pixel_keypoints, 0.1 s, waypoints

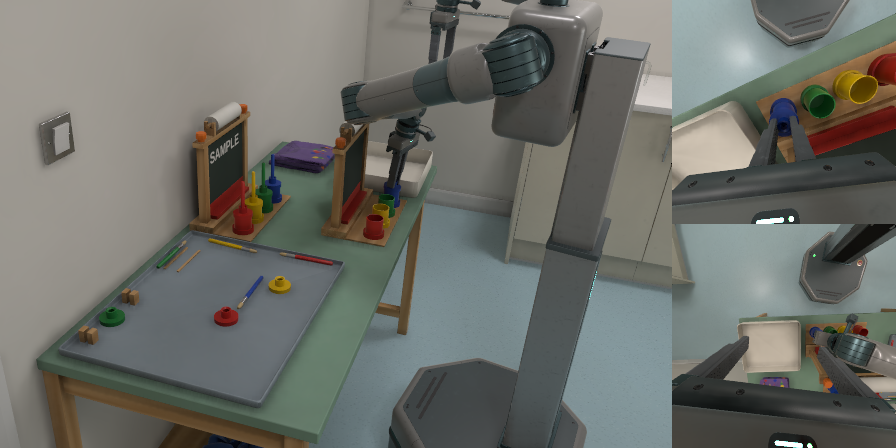R 323 -495 2061, -6 89 46, -46 38 -80, 128. L 182 -133 2090, -17 84 51, -53 36 -77, 23. Base. Camera 1671, 6 -89 -46

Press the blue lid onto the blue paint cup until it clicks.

R607204500609256500594270500 L563385501554438505557435497 B500501500
